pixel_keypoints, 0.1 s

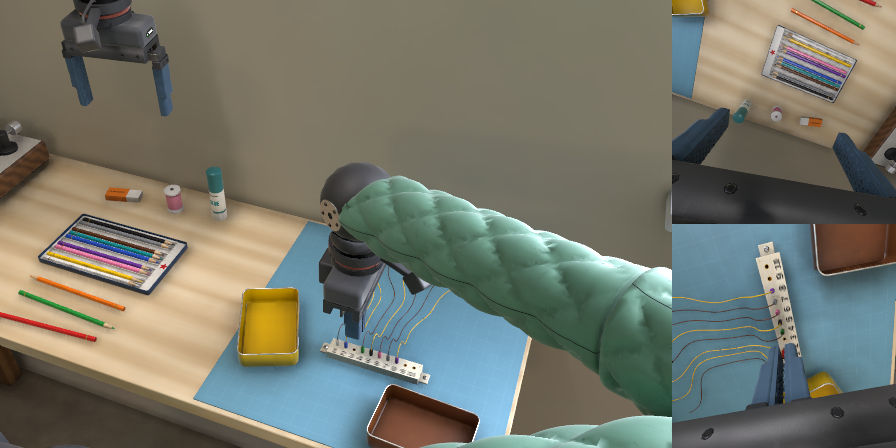R 25 133 911, -1 76 65, -36 60 -71, 4. L -293 -172 965, 0 76 65, -97 -15 17, 110. Camera 754, 0 -76 -65

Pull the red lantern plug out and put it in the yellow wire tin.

R520546497522634499514657495 L272192500247306500333323500
